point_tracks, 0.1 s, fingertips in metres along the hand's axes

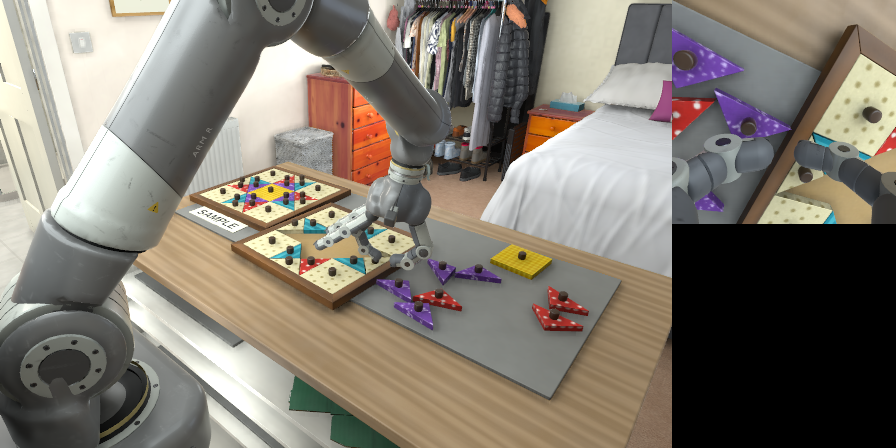R 93 71 900, -15 86 48, -93 -29 23, 15, tips 0 -21 158, 30 124 158, 0 18 161, -30 124 158. Base. Camera 533, -1 -90 -44
0: (397.0, 204.6, 0.842)
1: (392.7, 262.7, 0.896)
2: (375.0, 257.1, 0.904)
3 thumb: (0.000, -0.021, 0.158)
4 index: (0.030, 0.124, 0.158)
5 middle: (0.000, 0.018, 0.161)
6 ring: (-0.030, 0.124, 0.158)
base: (0.000, 0.000, 0.000)

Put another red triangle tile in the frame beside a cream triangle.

0: (428.2, 211.2, 0.818)
1: (422.4, 270.4, 0.873)
2: (404.8, 263.3, 0.885)
4 index: (0.030, 0.125, 0.157)
5 middle: (0.000, 0.018, 0.160)
6 ring: (-0.030, 0.125, 0.157)
